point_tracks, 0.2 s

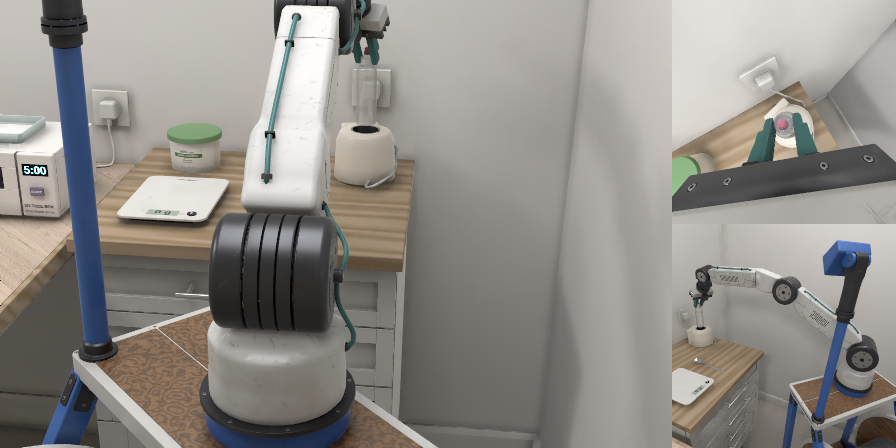R 61 -335 1840, 21 59 78, 91 16 -37, 25. Camera 665, 1 -92 -39
0: (354.0, 9.0, 1.746)
1: (355.2, 54.4, 1.848)
2: (376.0, 56.5, 1.831)

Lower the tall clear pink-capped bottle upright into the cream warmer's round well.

0: (354.0, 16.6, 1.751)
1: (355.9, 61.5, 1.852)
2: (375.4, 63.6, 1.837)
